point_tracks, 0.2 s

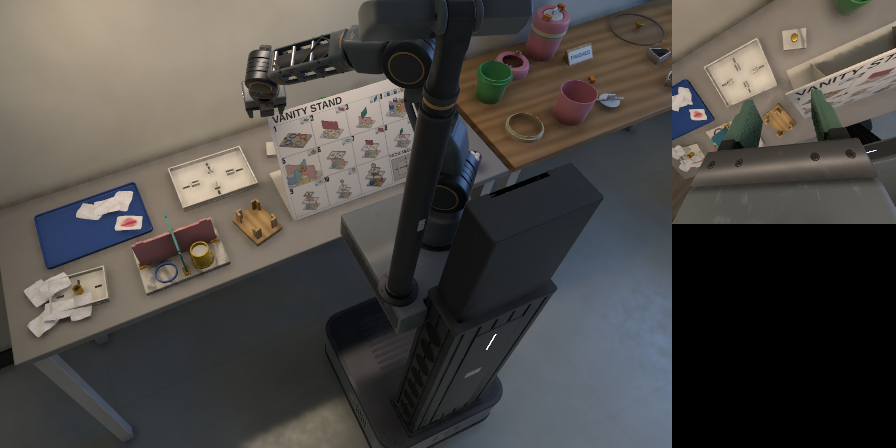R -172 -284 1327, -10 18 98, 98 -15 13, 62. Base. Camera 1219, 1 -59 -81
0: (262.8, 85.0, 1.210)
1: (247.2, 108.3, 1.322)
2: (280.7, 104.1, 1.332)
base: (0.000, 0.000, 0.000)

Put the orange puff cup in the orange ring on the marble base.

0: (275.5, 69.7, 1.234)
1: (261.2, 93.7, 1.348)
2: (294.3, 91.6, 1.355)
